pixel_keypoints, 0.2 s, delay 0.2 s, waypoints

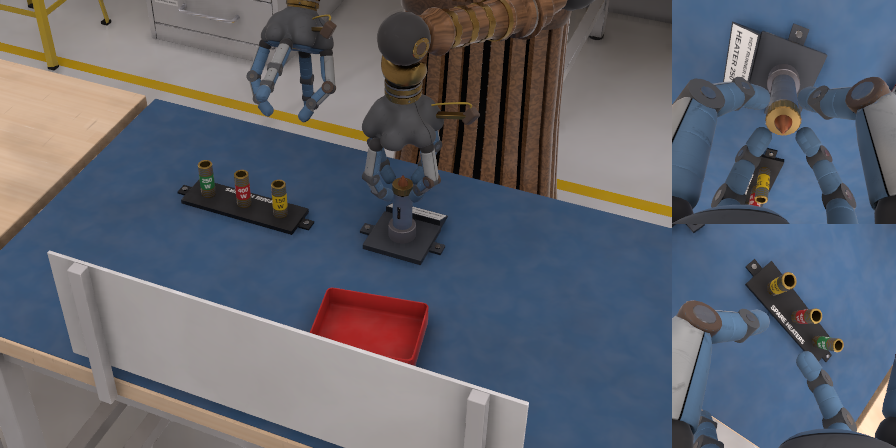R -89 -205 2004, -16 98 8, -95 -17 24, 47, tips 0 -33 179, 144 0 159, 0 33 179, -144 0 159. L 113 -69 1897, 3 76 65, 63 49 -61, 45, tips 0 32 179, 33 0 179, 0 -33 179, -32 0 179. Camera 1307, -3 -76 -65

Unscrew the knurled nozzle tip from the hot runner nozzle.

R460228500465332500433324500t500501499i502500498m500500500r498500498 L566352500576452501554426500t500499500i499500500m500500500r501500500
